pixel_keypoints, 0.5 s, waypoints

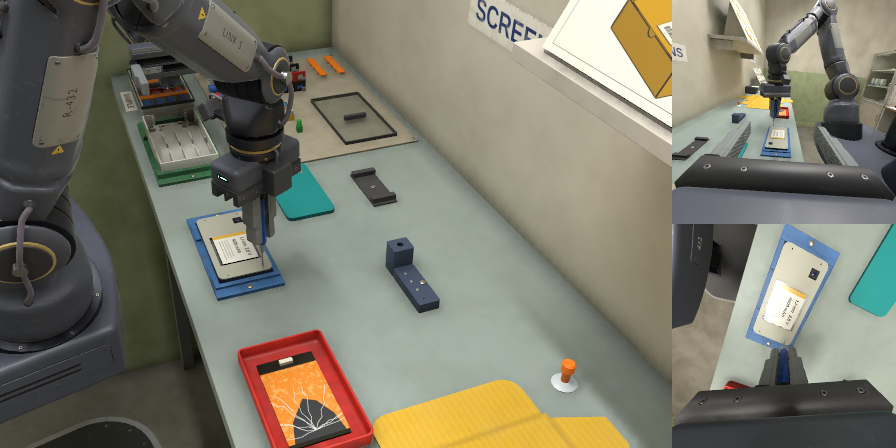R -99 8 962, -1 81 58, 64 -44 63, 12. L -242 -220 1134, 37 54 -76, -93 20 -31, 94. Base. Camera 640, 1 -82 -58

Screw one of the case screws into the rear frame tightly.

R420389500416509509432507491 L327243499306294500379277500 B500501500
